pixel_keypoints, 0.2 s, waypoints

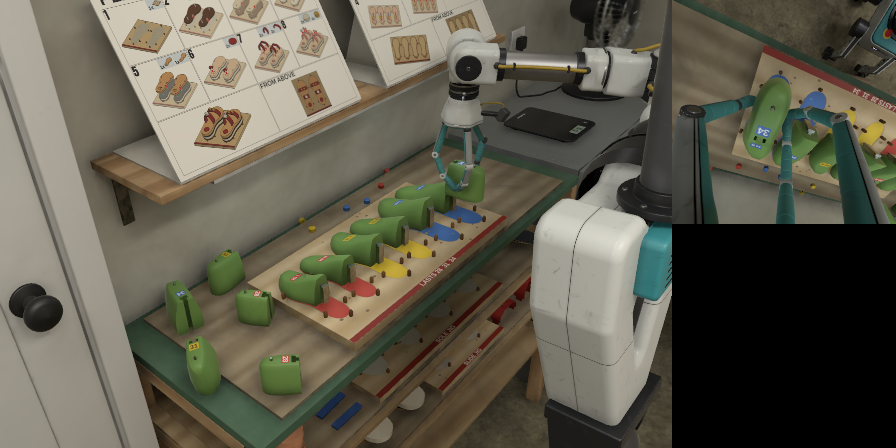R 262 -84 1386, 4 85 52, -76 36 -54, 33, tips 0 -53 199, 8 5 197, 0 6 199. Base. Camera 785, -5 -85 -53

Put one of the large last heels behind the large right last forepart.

R623366501625438498613447504t501520498i488493495m511478491 B500500500
